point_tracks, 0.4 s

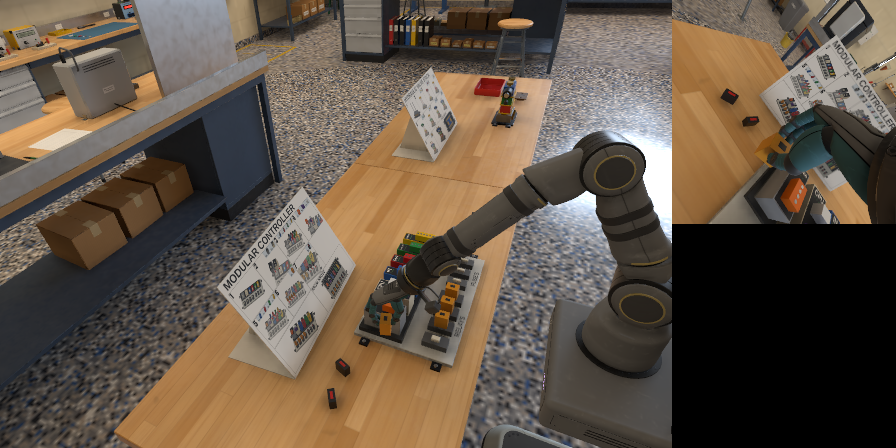R 111 214 937, 8 80 59, -98 -5 20, 18, tips 13 24 104, 18 55 105, 3 55 105. Base. Camera 889, -7 -80 -60
0: (384.3, 280.5, 0.866)
1: (393.3, 320.1, 0.933)
2: (376.0, 318.4, 0.941)
3: (0.013, 0.024, 0.104)
4: (0.018, 0.055, 0.105)
5: (0.003, 0.055, 0.105)
base: (0.000, 0.000, 0.000)

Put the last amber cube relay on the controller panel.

0: (384.1, 280.4, 0.866)
1: (390.0, 319.6, 0.935)
2: (379.3, 318.6, 0.940)
3: (0.016, 0.047, 0.094)
4: (0.017, 0.037, 0.099)
5: (0.003, 0.047, 0.102)
base: (-0.033, -0.026, -0.002)
